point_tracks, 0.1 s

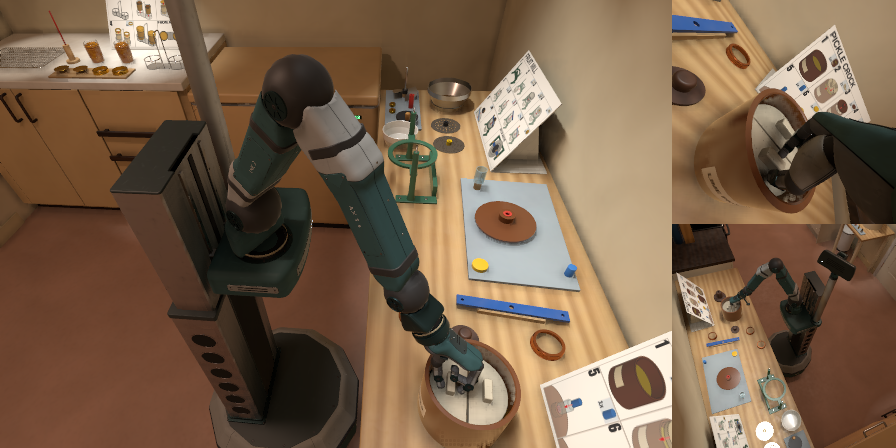R 219 305 749, -5 87 49, 95 19 -23, 11, tips 15 28 124, 15 65 125, 7 44 67. Base. Camera 872, -4 -71 -70
0: (464.3, 337.9, 0.690)
1: (442.5, 381.8, 0.752)
2: (459.2, 386.4, 0.745)
3: (0.015, 0.028, 0.124)
4: (0.015, 0.065, 0.125)
5: (0.007, 0.044, 0.067)
base: (0.000, 0.000, 0.000)

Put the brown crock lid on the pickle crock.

0: (464.3, 337.8, 0.690)
1: (442.4, 381.7, 0.752)
2: (459.4, 386.4, 0.745)
4: (0.015, 0.067, 0.125)
5: (0.007, 0.044, 0.071)
